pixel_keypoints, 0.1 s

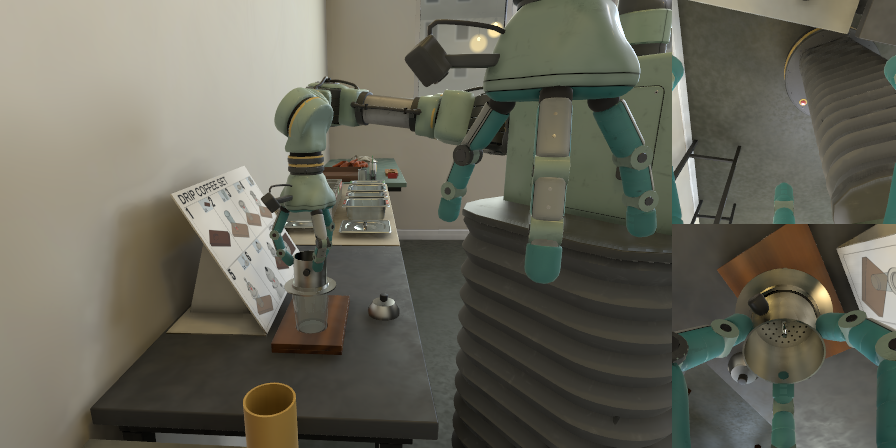R -46 59 725, 2 97 25, -43 -22 88, 52, tips 0 -34 146, 30 17 146, -30 17 146. L 151 1 308, 2 97 25, -59 -19 79, 142, tips 0 82 147, 71 -41 147, -71 -41 147. Base. Camera 386, -2 -97 -25

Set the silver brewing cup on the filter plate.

R470452501480560510468545492t500511497i486492495m514493496 L718242500613474500833540500 B500500500
